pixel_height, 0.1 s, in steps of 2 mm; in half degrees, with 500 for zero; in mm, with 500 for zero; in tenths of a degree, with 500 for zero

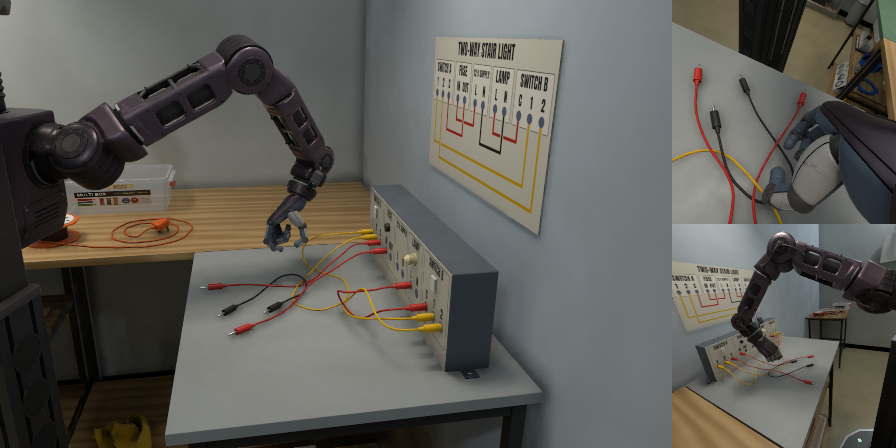R -95 429 1081, 24 92 -31, -97 21 -11, 12, tips 14 22 90, 14 57 91, 6 36 62, -8 34 55, -18 33 50. Base. Camera 1309, 0 32 95, 100 0 0

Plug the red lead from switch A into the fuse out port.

R276251439499532504501t500500500m500500500r500500500l500500500 B500500500
